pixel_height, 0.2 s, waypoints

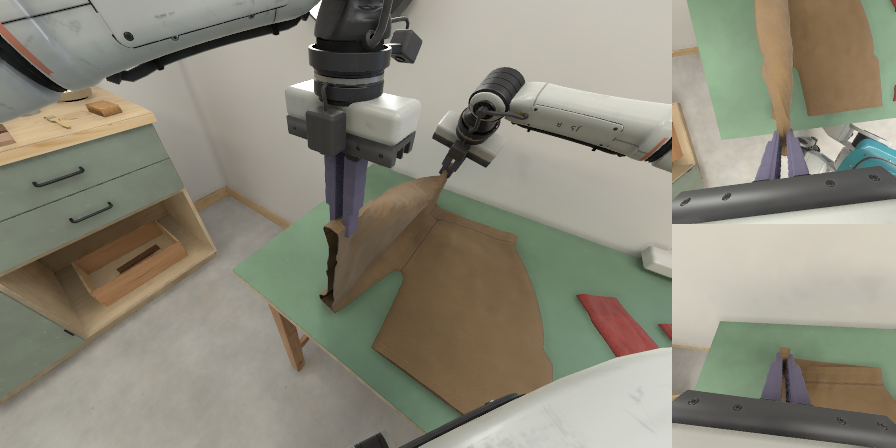R 293 333 563, 13 84 52, 77 24 -59, 7. L 11 230 249, 0 100 0, 80 0 -60, 10. Base. Head -20 43. Camera 475, 0 68 73, 100 0 0

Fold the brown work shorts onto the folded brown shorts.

R447170143501500501501 L347222248500500500496 B500500500
